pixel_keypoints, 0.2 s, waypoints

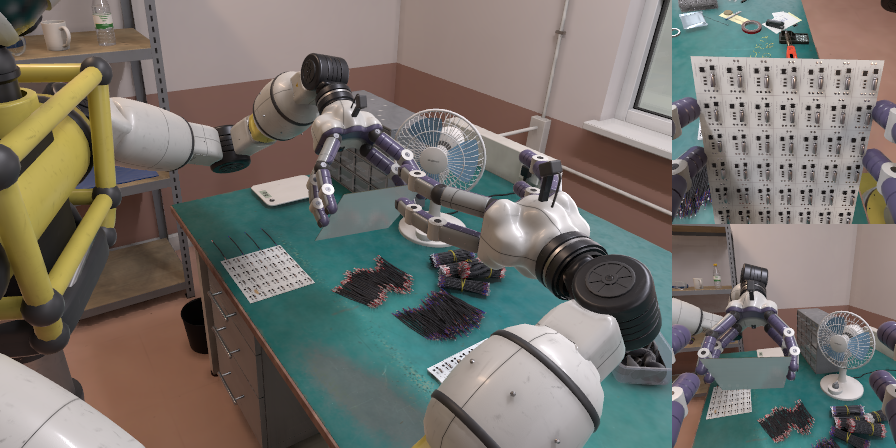R 221 -68 914, -31 -47 82, 95 -14 27, 197, tips 29 -111 235, 29 111 235, -29 112 235, -29 -112 235. L 75 -43 1134, 30 89 -35, -91 15 -38, 179, tips 29 104 236, 29 -100 236, -29 -100 235, -29 104 235. Camera 854, 1 -87 -49

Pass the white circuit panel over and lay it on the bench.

R672487500571449500687426501t500499500i500499500m500499500r500499500 L510412497485503517562483512t500492502i500517503m500518503r500479504
